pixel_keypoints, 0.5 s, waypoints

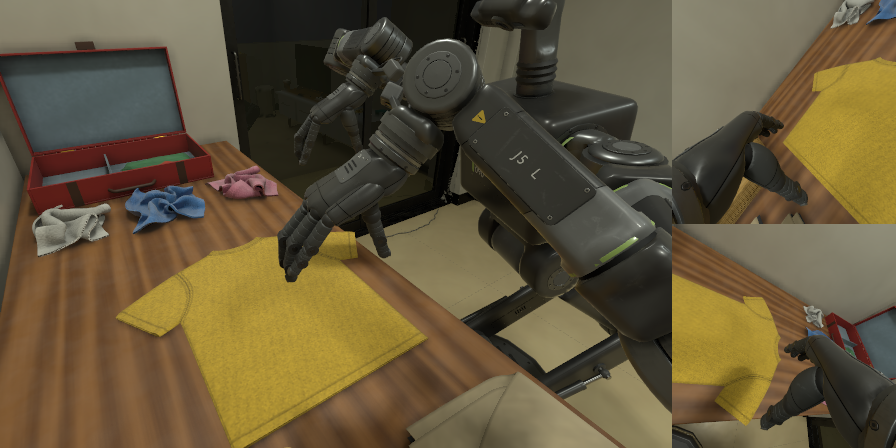R -8 -134 727, 0 86 51, -98 10 -17, 96, tips 15 -12 123, 21 106 124, 4 106 125, -13 107 122, -28 104 102. L 2 38 452, 0 86 51, 98 -10 17, 96, tips 15 12 123, 21 -106 124, 4 -106 125, -13 -107 122, -28 -104 102. Base. Camera 471, 0 -86 -51

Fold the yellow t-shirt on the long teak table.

R495304505523394504467399504 L502404507547533505455548505 B486413625
